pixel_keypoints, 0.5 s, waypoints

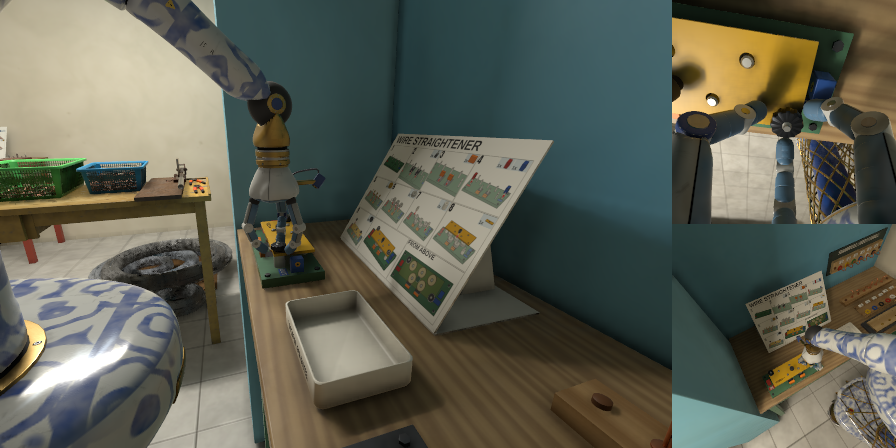R -113 38 616, 0 96 30, -5 29 -95, 38, tips 0 -26 146, 25 14 147, -23 14 146. Base. Camera 280, 1 -96 -29

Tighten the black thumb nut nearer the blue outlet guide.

R436413482442499490435516475t500493500i504502500m494503500 B500499500
